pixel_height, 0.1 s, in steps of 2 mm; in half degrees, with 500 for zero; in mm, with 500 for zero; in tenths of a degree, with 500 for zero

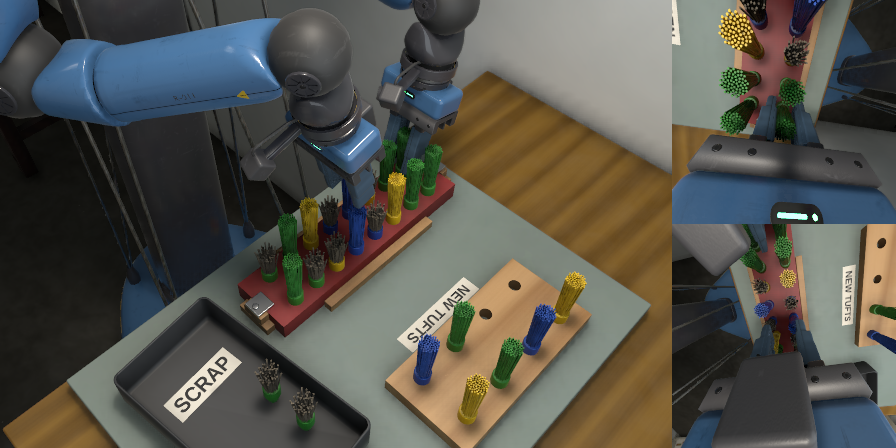R 14 593 531, 17 97 17, 71 0 -71, 33. L 88 669 648, -17 97 -17, -70 0 71, 23. Base. Camera 1549, 0 78 62, 100 0 0

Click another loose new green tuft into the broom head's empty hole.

R348184478 L401155441500500500515 B500500500
